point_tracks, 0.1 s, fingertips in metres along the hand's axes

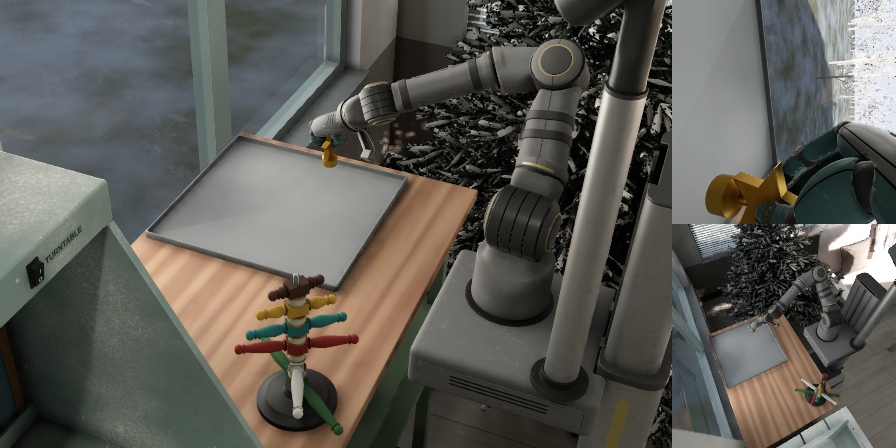R -12 -158 1874, 9 30 95, -98 -14 14, 5, tips 14 30 104, 19 50 104, 3 46 105. Base. Camera 1149, 2 -80 -60
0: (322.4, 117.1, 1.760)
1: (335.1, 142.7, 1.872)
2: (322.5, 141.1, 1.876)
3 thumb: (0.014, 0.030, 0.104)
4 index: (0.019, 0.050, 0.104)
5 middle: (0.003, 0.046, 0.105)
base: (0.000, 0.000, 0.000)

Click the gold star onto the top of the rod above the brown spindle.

0: (322.3, 125.5, 1.686)
1: (331.4, 151.2, 1.800)
2: (320.8, 150.4, 1.801)
3 thumb: (0.016, 0.057, 0.089)
4 index: (0.017, 0.035, 0.098)
5 middle: (0.004, 0.031, 0.098)
